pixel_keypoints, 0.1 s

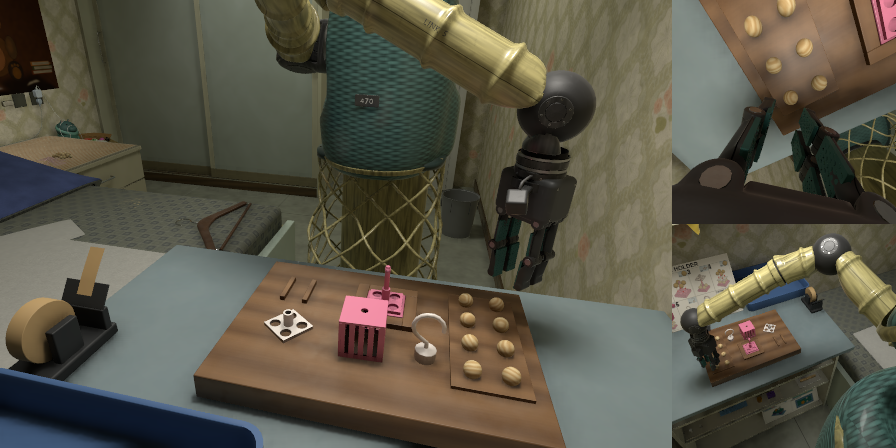R 266 65 614, -3 91 42, -53 -37 76, 32. Camera 417, 2 -91 -41

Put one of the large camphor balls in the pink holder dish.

R697452501694578500664554500
